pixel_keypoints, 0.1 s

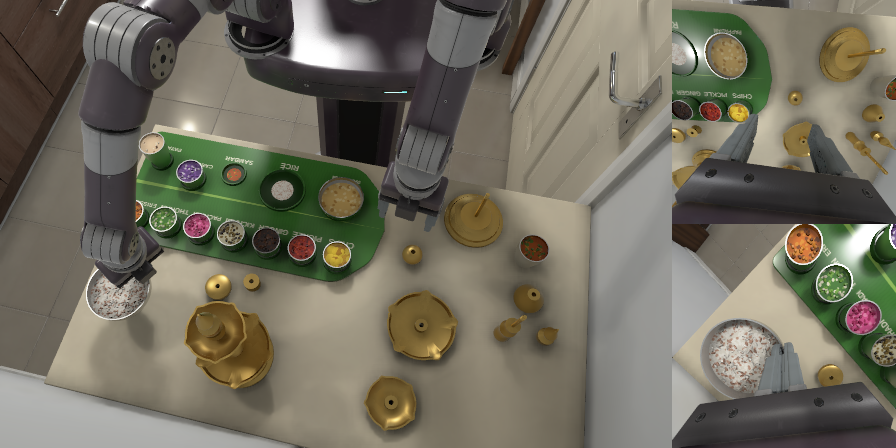R -361 82 956, -15 27 95, 70 -65 30, 4. L 123 -16 889, 2 40 92, 94 30 -15, 70. Base. Camera 1007, -1 -40 -92

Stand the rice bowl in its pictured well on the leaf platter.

R311522494322547498330539495 L578436500594497500545473500 B500500500
